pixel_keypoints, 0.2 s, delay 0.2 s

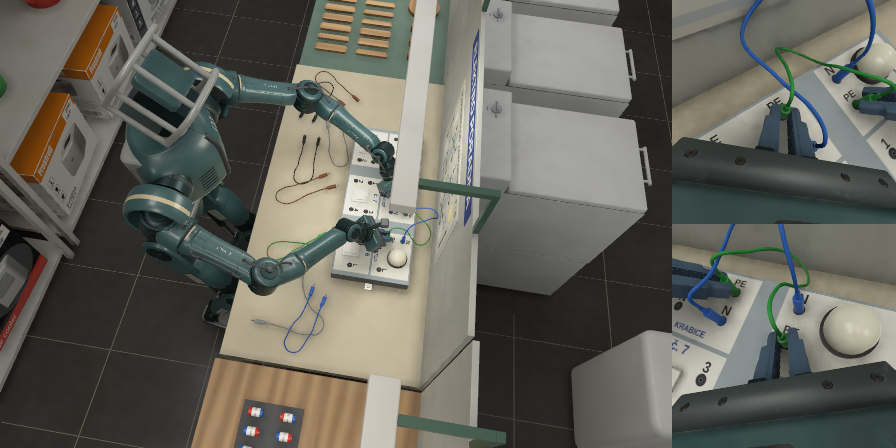R 168 41 1692, 64 11 76, 36 83 -43, 11. L 231 -53 1740, 39 84 38, -81 51 -30, 11. Base. Camera 1572, 3 -47 -88

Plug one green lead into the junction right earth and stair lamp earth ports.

R529512500547508502553526499 L556429500563481499573471502
